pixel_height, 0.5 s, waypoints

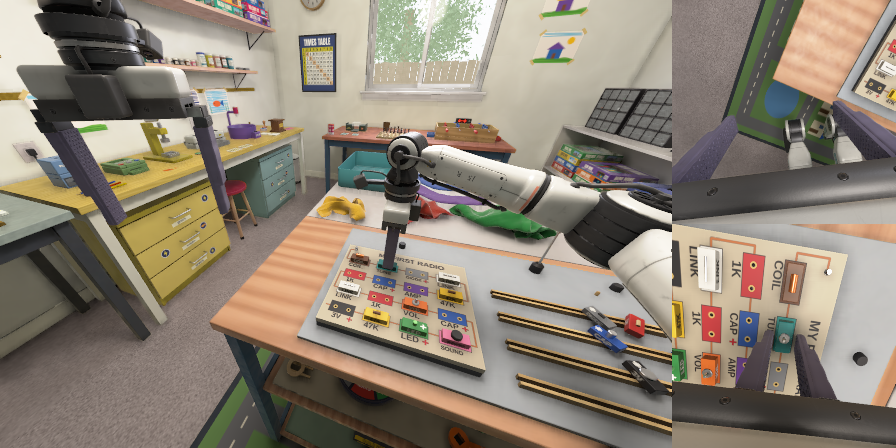R 131 364 423, 0 100 0, 32 0 95, 29. L -236 151 284, 0 100 0, 97 0 22, 128. Base. Camera 428, 0 53 85, 100 0 0

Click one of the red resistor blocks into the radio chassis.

R427259082500478500500 L170207277 B500500500
